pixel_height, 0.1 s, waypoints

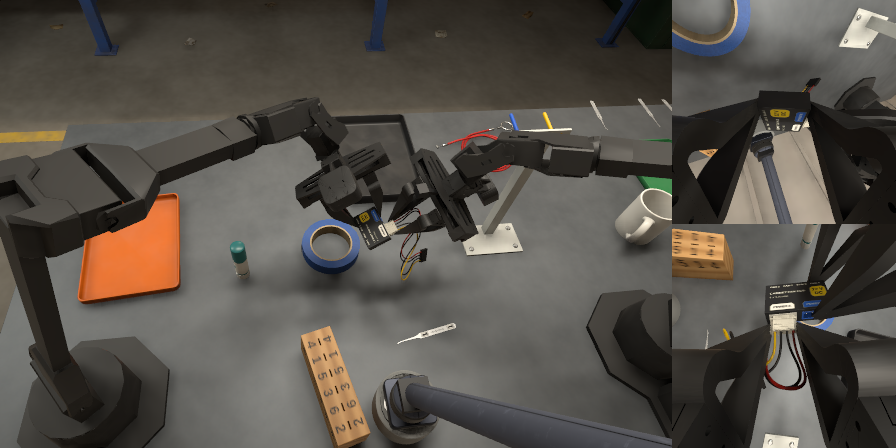R 139 570 407, -59 81 -8, -37 -18 91, 22. L 87 575 424, 51 82 -26, 85 -45 26, 39. Camera 734, 5 82 58, 100 -6 0

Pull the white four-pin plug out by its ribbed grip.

R399225163502504501490 L366217159501501500490
